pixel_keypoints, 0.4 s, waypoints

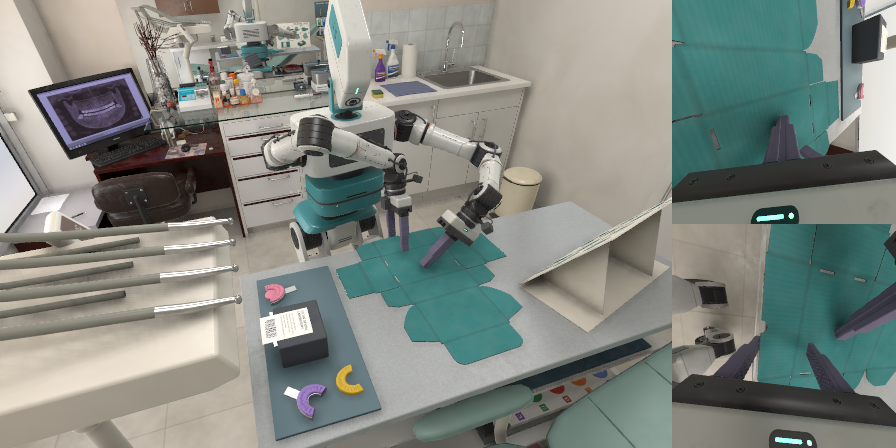R 203 58 1157, 11 93 35, 26 31 -91, 86. L 271 118 1072, -61 75 26, -73 -41 -54, 0. Base. Camera 742, -4 -82 -58

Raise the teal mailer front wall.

R562463473557510471570525476 L614516505584557506590561510 B500500500
